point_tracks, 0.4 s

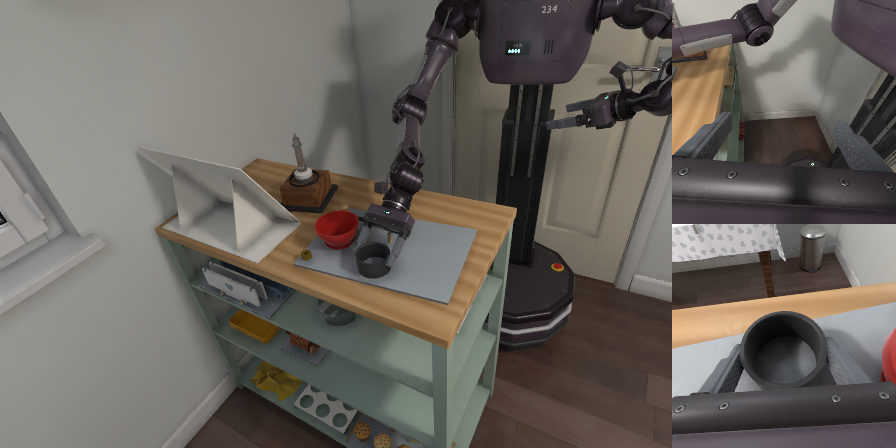R 91 77 1000, -40 90 -16, -79 -26 55, 81. L 583 -278 1073, -60 -2 80, 70 -50 51, 110. Base. Camera 1574, -15 -80 -58
0: (392.0, 210.2, 1.019)
1: (391.4, 261.5, 0.972)
2: (355.8, 249.0, 1.028)
10: (613.8, 105.7, 0.977)
11: (571.5, 106.1, 1.106)
12: (549.9, 124.7, 1.040)
base: (0.000, 0.000, 0.000)

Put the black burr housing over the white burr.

0: (389.7, 185.9, 0.995)
1: (385.4, 236.7, 0.953)
2: (353.7, 225.6, 1.006)
10: (613.8, 105.7, 0.977)
11: (571.4, 106.1, 1.106)
12: (549.9, 124.7, 1.040)
